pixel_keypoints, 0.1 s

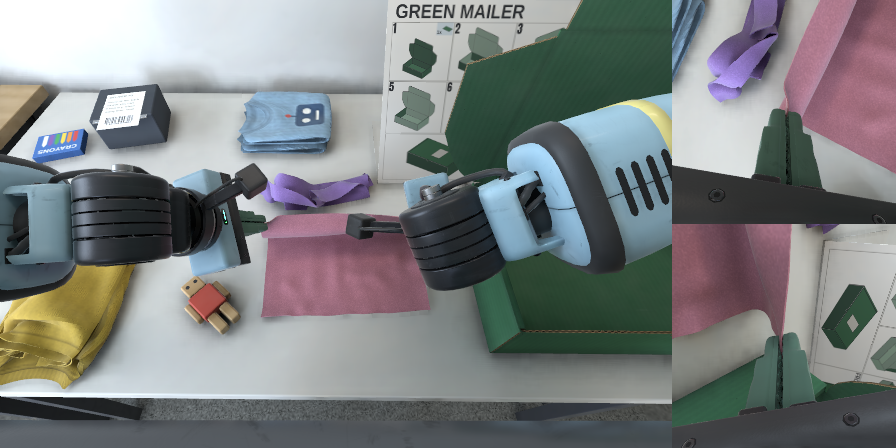R 129 -10 484, 16 -10 98, -23 -97 -7, 2. L -114 0 474, 30 2 95, 26 96 -10, 1. Base. Head 0 54. Camera 1262, 0 -58 -81

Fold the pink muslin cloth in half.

R603519481590514486588497487 L365514477422524485420509484
